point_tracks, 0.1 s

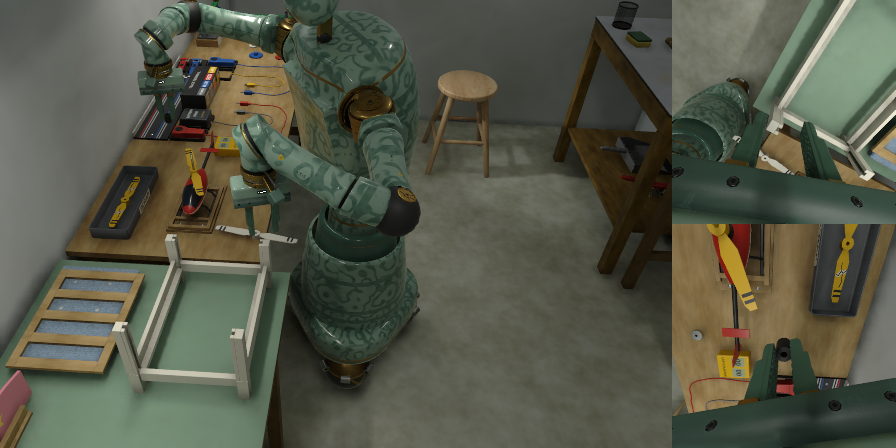R -452 -293 1558, -3 76 65, -97 14 -20, 15. L -150 6 1199, -2 77 64, -97 15 -20, 38. Base. Camera 1768, 2 -76 -65
0: (158.9, 71.9, 1.480)
1: (173.1, 112.9, 1.561)
2: (159.5, 114.2, 1.554)
10: (258.5, 178.1, 1.122)
11: (248.5, 227.8, 1.193)
12: (276.2, 223.6, 1.205)
base: (0.000, 0.000, 0.000)

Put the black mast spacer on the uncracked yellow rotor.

0: (167.7, 81.8, 1.439)
1: (181.5, 123.4, 1.520)
2: (168.9, 125.0, 1.513)
10: (258.5, 178.1, 1.122)
11: (248.5, 227.8, 1.193)
12: (276.2, 223.7, 1.204)
